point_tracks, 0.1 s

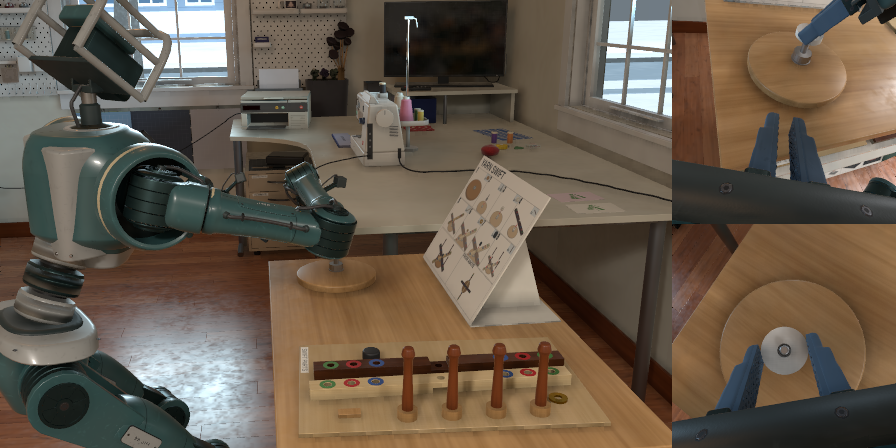R -4 50 1707, 34 71 62, 78 16 -61, 42. L -171 29 1785, 82 56 -11, -30 27 -91, 12. Base. Camera 625, -1 -96 -29
0: (315.4, 207.2, 1.633)
1: (323.3, 241.8, 1.726)
2: (343.9, 246.3, 1.688)
10: (226.2, 207.4, 1.798)
11: (262.9, 236.4, 1.770)
12: (267.9, 232.8, 1.799)
base: (0.000, 0.000, 0.000)

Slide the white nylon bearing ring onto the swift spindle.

0: (315.2, 213.7, 1.637)
1: (324.6, 248.2, 1.727)
2: (341.8, 252.2, 1.696)
